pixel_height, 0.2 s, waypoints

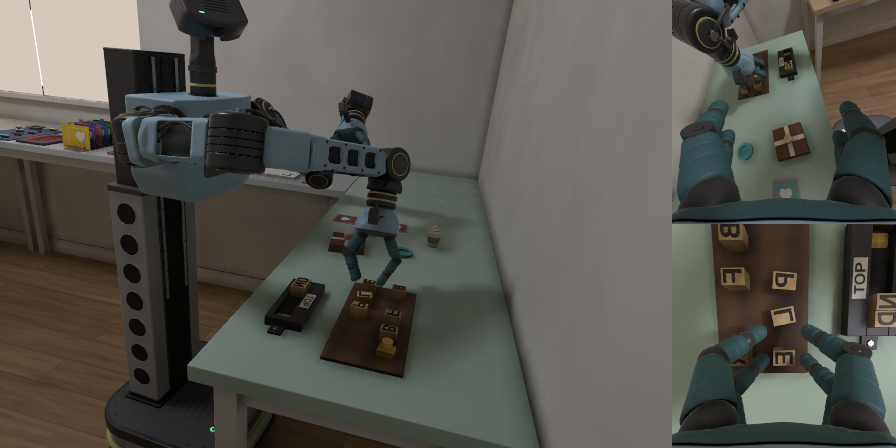R 95 378 748, -9 93 -36, -97 0 25, 34, tips 19 -25 131, 19 25 131, -19 26 132, -19 -25 131. L 39 220 1038, -14 56 -82, -91 26 33, 112, tips 19 66 131, 19 -66 131, -19 -66 131, -19 66 131. Camera 428, 3 35 94, 100 -8 0

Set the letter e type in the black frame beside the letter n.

R368279040500500500501t500501500i500500500m500500500r500500500 L344161208500500500500
